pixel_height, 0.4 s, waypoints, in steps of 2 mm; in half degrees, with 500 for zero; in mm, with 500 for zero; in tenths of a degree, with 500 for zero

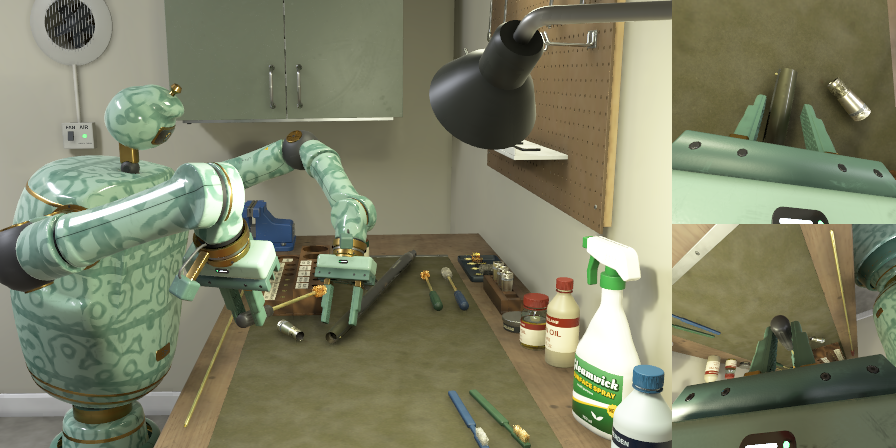R -123 319 942, 15 87 46, -95 0 31, 19. L 0 460 1328, -15 87 -48, -95 1 32, 45. Base. Camera 1397, 0 20 98, 100 1 0

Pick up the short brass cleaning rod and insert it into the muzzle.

R248313539500500500481 L337327460500500500500 B500500500
